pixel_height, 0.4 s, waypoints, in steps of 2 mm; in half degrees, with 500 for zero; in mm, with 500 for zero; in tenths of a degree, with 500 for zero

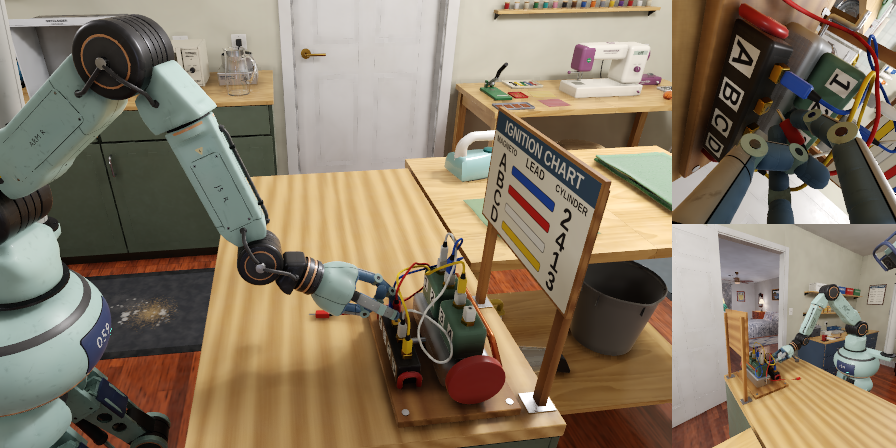R 93 557 672, 87 49 6, 49 -87 0, 19, tips 0 28 103, 11 9 149, -11 -2 146. Base. Camera 1514, 0 50 87, 100 1 0

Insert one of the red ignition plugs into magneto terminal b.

R383305482500499500485t500500500i487494494m512503496 B499501500
